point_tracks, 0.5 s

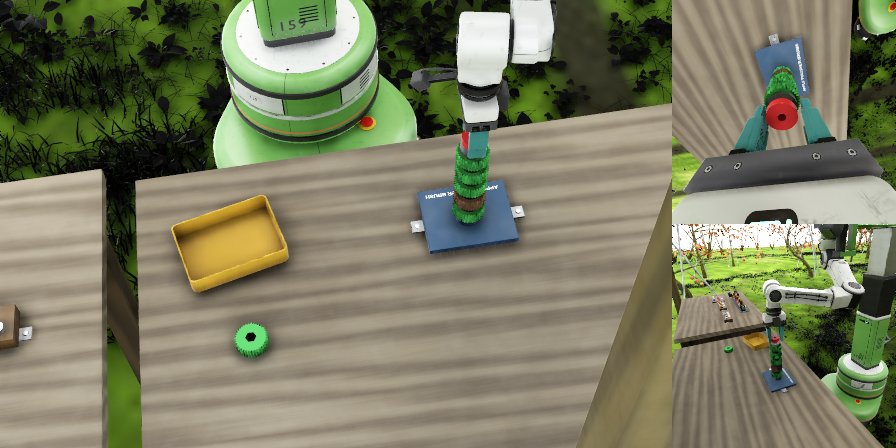R 223 -140 1630, 6 55 83, -6 -83 56, 47. Base. Camera 1522, -6 -56 -83
0: (477.4, 86.6, 1.531)
1: (476.4, 152.4, 1.612)
2: (470.6, 120.3, 1.649)
base: (0.000, 0.000, 0.000)

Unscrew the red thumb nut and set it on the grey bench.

0: (477.5, 86.9, 1.531)
1: (456.4, 145.4, 1.623)
2: (490.8, 127.7, 1.638)
